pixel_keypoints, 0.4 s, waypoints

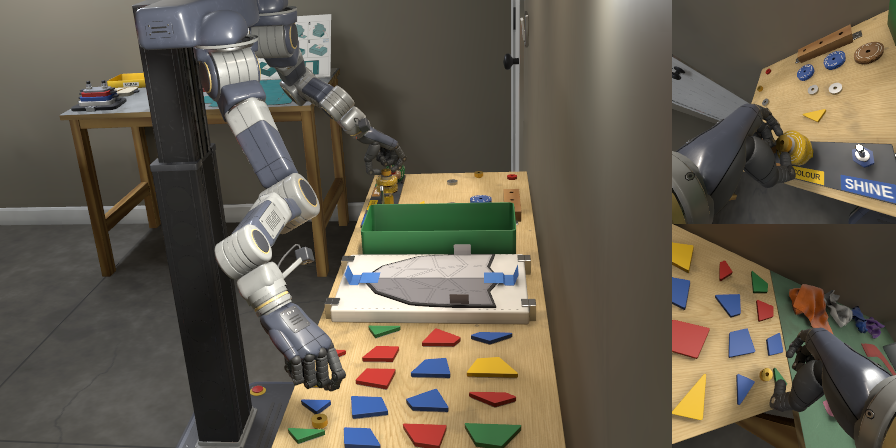R -33 252 1257, 8 92 38, 72 20 -66, 24, tips 16 20 106, 17 74 108, 6 44 74, -10 40 66, -22 39 60. L 130 -128 2110, 8 92 38, -93 21 -31, 15, tips 15 -26 106, 17 -68 107, 6 -43 74, -10 -40 66, -21 -39 59. Base. Camera 775, -8 -92 -38

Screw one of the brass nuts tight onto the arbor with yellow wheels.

R471640500467733501489748498t500500501i500500500m500500500l500500500 L546360499544428500553425498t502497500i500504500m500500500r500500499l500500500 B500500500
